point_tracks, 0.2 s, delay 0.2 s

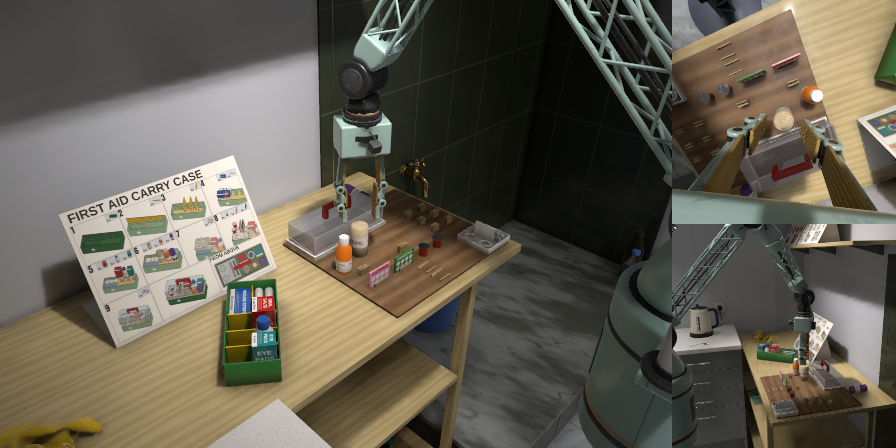R 59 -34 1413, 0 85 52, -97 12 -19, 69. Camera 847, 0 -85 -52
0: (360.0, 165.8, 1.350)
1: (376.0, 207.4, 1.421)
2: (341.5, 211.5, 1.404)

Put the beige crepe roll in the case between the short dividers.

0: (359.7, 171.8, 1.359)
1: (375.6, 212.9, 1.430)
2: (341.4, 217.0, 1.413)
